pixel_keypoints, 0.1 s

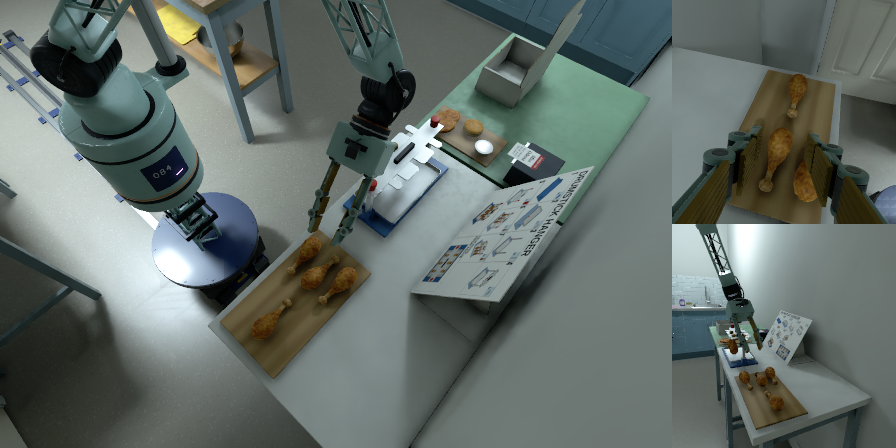R -21 11 880, -38 86 33, -83 -47 30, 53. Base. Camera 956, -1 -47 -88

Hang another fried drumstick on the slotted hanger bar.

R507472516496547522474521524 B500500500
